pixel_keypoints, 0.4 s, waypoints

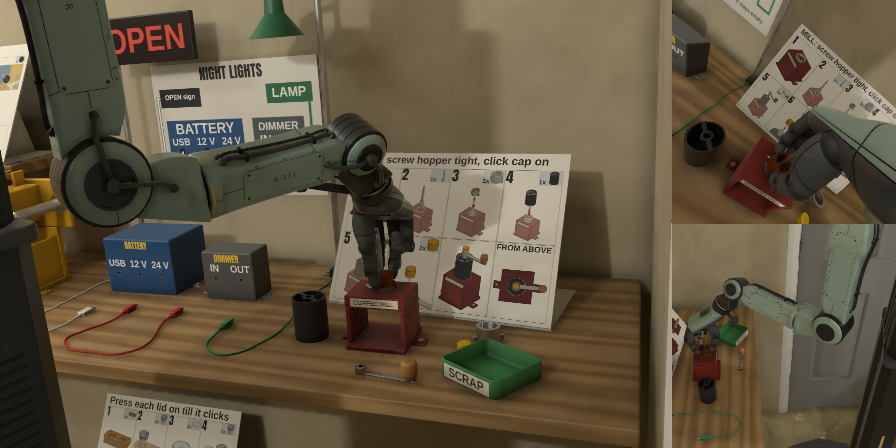R 72 78 1163, 8 96 26, 38 -27 89, 31, tips 19 30 148, 31 78 150, 8 82 150, -14 48 78. Camera 494, -8 -96 -25

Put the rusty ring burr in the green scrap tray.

R537443495538556501545547488t504537487i497479492m499479491r500500495
